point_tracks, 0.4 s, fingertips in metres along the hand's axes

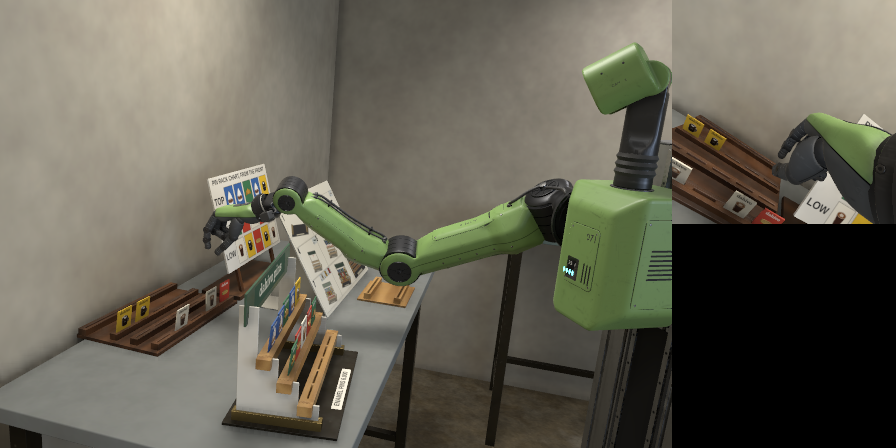R -272 54 1346, -41 85 34, -85 -49 20, 0, tips 20 41 125, 21 67 125, 5 35 76, -9 33 67. Base. Camera 552, 7 -97 -23
0: (234.9, 201.8, 1.305)
1: (220.1, 248.9, 1.344)
2: (213.0, 244.6, 1.348)
3 thumb: (0.020, 0.041, 0.125)
4 index: (0.021, 0.067, 0.125)
5 middle: (0.005, 0.035, 0.076)
6 ring: (-0.009, 0.033, 0.067)
base: (0.000, 0.000, 0.000)

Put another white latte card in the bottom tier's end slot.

0: (234.4, 217.3, 1.313)
1: (219.7, 263.7, 1.352)
2: (212.7, 259.3, 1.356)
3 thumb: (0.020, 0.040, 0.124)
4 index: (0.021, 0.068, 0.126)
5 middle: (0.005, 0.034, 0.077)
6 ring: (-0.009, 0.032, 0.067)
